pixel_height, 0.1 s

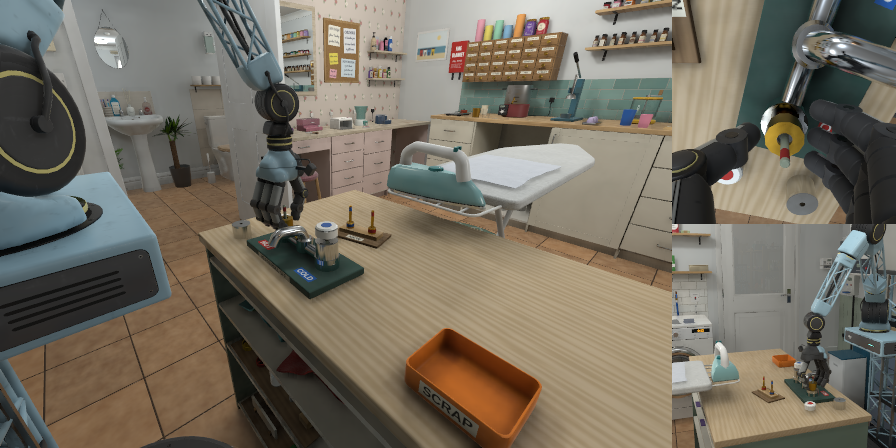R -135 306 747, 0 100 0, -60 0 -80, 48, tips 0 -37 176, 30 34 178, 0 34 178, -30 34 178. Camera 386, 0 40 92, 100 1 0

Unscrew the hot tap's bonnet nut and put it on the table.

R284216079500504500491t500506500i500496500m500495500r500496500
